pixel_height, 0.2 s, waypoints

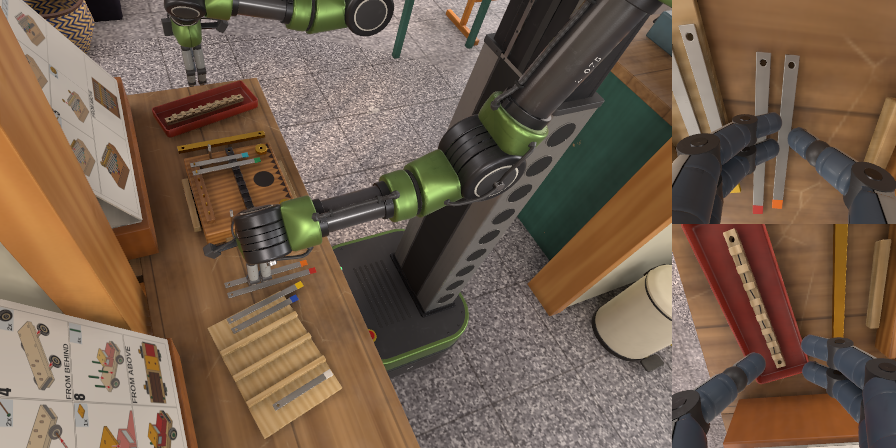R -246 661 870, 0 100 0, 38 0 -93, 28, tips 0 -23 145, 12 22 147, -12 22 147. L -67 773 436, 0 100 0, -37 0 93, 5, tips 0 12 145, 12 -10 146, -12 -10 146. Base. Camera 808, 10 81 58, 99 -12 0

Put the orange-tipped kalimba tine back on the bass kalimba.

R193072147500500500501t500500501i500500500m500500500 L254273020500500500501t500500500i500500500m500500500 B500500500
